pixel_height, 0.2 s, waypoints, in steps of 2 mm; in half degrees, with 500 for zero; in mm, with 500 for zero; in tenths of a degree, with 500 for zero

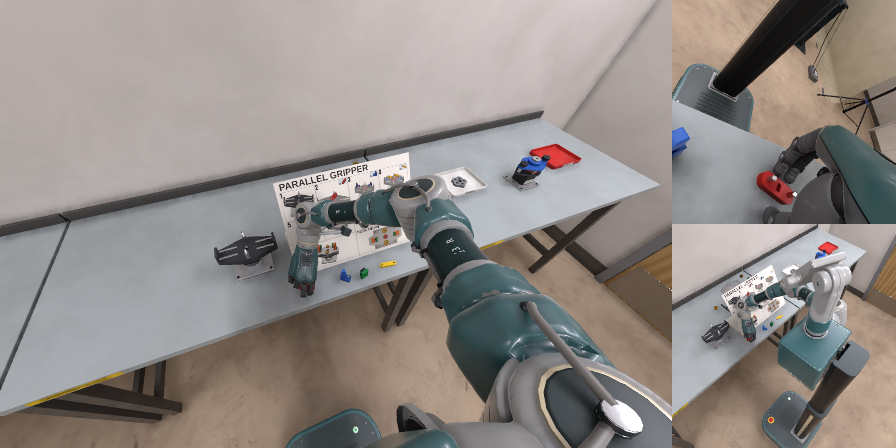R -89 699 356, -18 98 0, -1 0 -100, 32, tips 15 23 124, 24 70 125, 7 70 125, -10 40 67, -21 39 60. Base. Camera 1515, 0 76 65, 100 0 0

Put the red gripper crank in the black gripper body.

R306283408500500500491t500505500i500496500m500495500r500500499l499500500 B500500500
